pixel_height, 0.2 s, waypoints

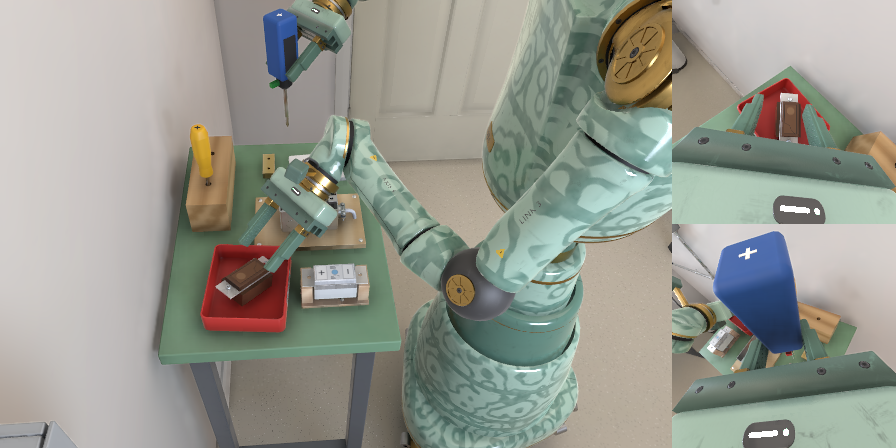R -79 525 842, -60 51 -62, -71 3 71, 42. L -101 654 538, -61 58 -54, -67 -1 75, 56. Base. Camera 769, 2 74 67, 100 -2 0

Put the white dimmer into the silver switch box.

R283066244500500500489 L281249115502518495500 B500500500
